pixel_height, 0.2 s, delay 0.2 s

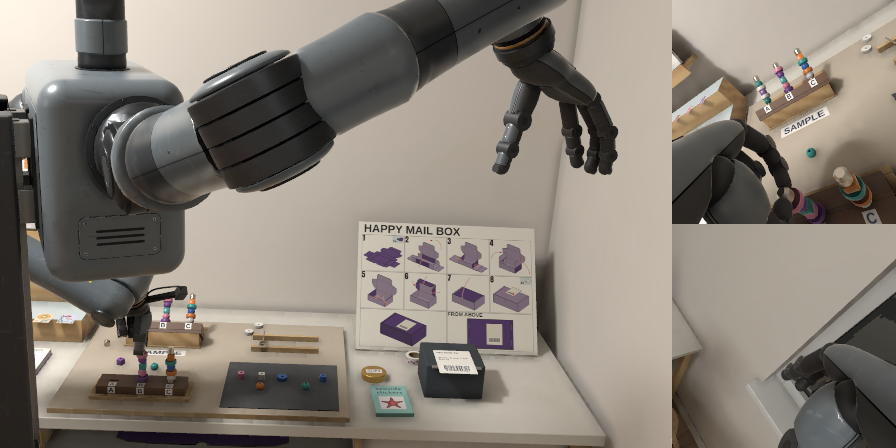R 252 176 893, 0 100 0, 92 0 40, 96, tips 17 -13 122, 29 106 123, 6 107 125, -18 107 121. L -346 682 1382, 1 100 0, 29 0 -96, 1, tips 16 -33 107, 25 -56 109, 6 -45 63, -14 -43 56. Base. Camera 782, 1 28 96, 100 -5 0

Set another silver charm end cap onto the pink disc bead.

R544160607t500500500 L139350099500500500503t499503500i500498500m500500501r500500500 B500500500
